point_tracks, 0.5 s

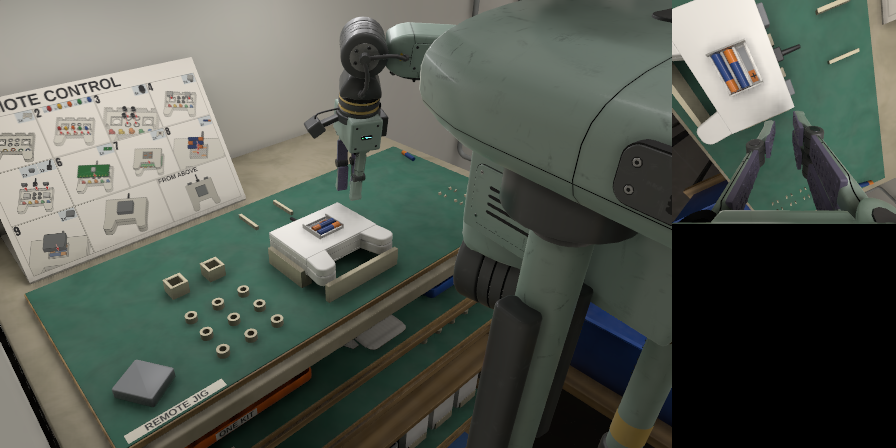R 28 -68 933, -4 76 65, -32 -63 71, 22. Base. Camera 551, -1 -85 -53
0: (356.2, 123.2, 0.855)
1: (355.5, 191.1, 0.918)
2: (347.3, 177.1, 0.948)
base: (0.000, 0.000, 0.000)

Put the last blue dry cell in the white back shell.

0: (378.9, 105.9, 0.975)
1: (376.3, 168.5, 1.032)
2: (379.7, 157.4, 1.064)
